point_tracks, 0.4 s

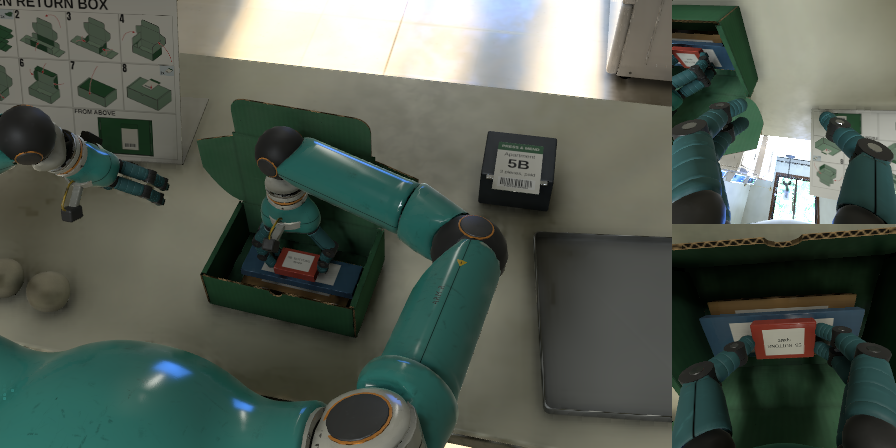R -60 57 1299, 6 66 75, -95 -19 25, 64, tips 0 -41 145, 12 40 147, -12 41 147. L -306 -55 1230, 34 24 91, -91 -16 38, 80, tips 0 49 146, 12 -48 147, -12 -48 147. Base. Camera 1061, -6 -66 -75
0: (288.9, 207.7, 1.210)
1: (322.0, 264.3, 1.289)
2: (272.2, 253.4, 1.310)
3: (0.000, -0.041, 0.145)
4: (0.012, 0.040, 0.147)
5: (-0.012, 0.041, 0.147)
10: (81.6, 161.9, 1.121)
11: (104.1, 181.9, 1.249)
12: (158.7, 191.1, 1.211)
13: (0.000, 0.049, 0.146)
14: (0.012, -0.048, 0.147)
15: (-0.012, -0.048, 0.147)
base: (0.000, 0.000, 0.000)

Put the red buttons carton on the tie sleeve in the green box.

0: (288.9, 207.9, 1.210)
1: (327.2, 265.6, 1.287)
2: (267.5, 252.5, 1.312)
3: (0.000, -0.052, 0.145)
4: (0.012, 0.051, 0.147)
5: (-0.012, 0.051, 0.146)
10: (81.7, 162.0, 1.121)
11: (104.2, 181.9, 1.249)
12: (158.9, 191.2, 1.211)
15: (-0.012, -0.049, 0.146)
